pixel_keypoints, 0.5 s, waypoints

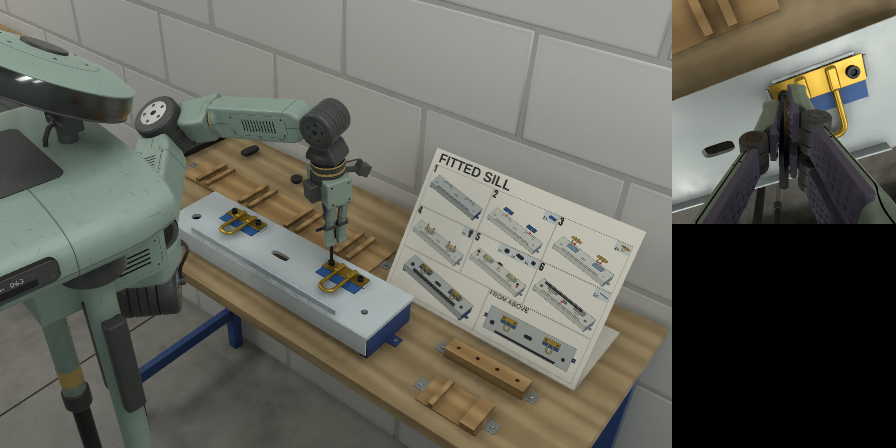R -5 20 1401, 5 79 61, 49 51 -71, 5. Base. Camera 976, 1 -81 -59

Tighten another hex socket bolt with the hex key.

R493436503499513496493520499 B500500500
